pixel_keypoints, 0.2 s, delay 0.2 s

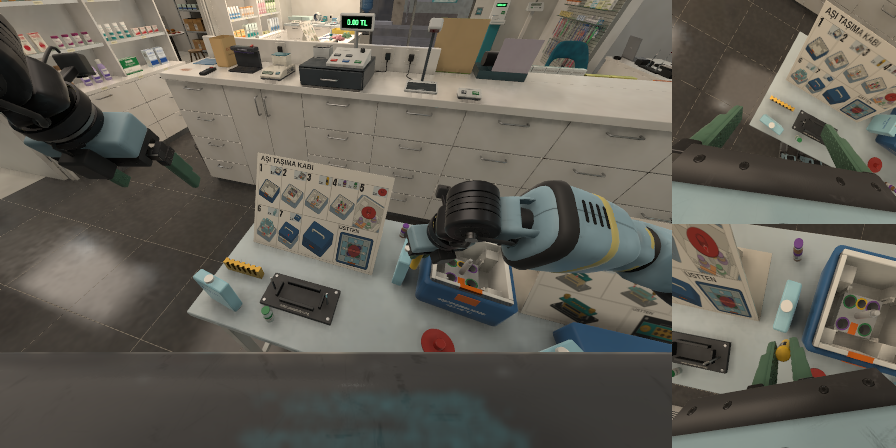R 192 67 518, -3 41 91, 99 -8 7, 17. L -299 -75 373, 0 31 95, 100 1 -1, 110. Base. Head 0 47. Camera 619, 0 -68 -73

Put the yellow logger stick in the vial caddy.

R647487534612519531624521522 L242354499
